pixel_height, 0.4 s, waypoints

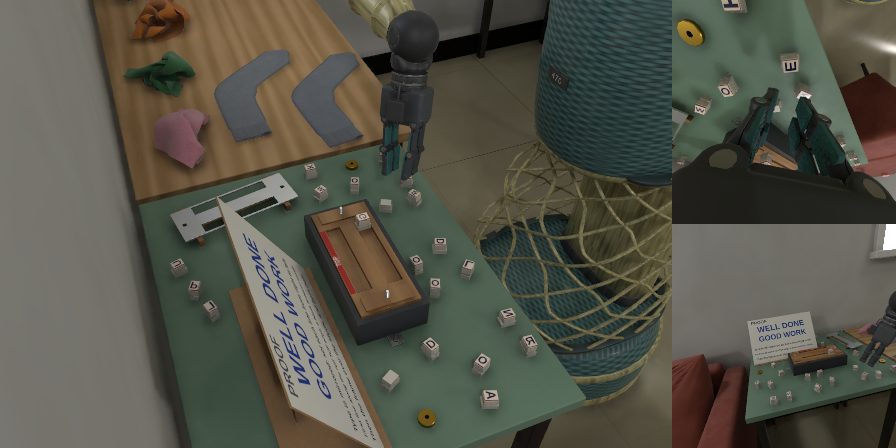R 103 743 907, -7 94 -32, 86 -10 -50, 26. Camera 822, -2 70 71, 100 2 0

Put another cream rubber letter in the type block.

R406161068491458514500
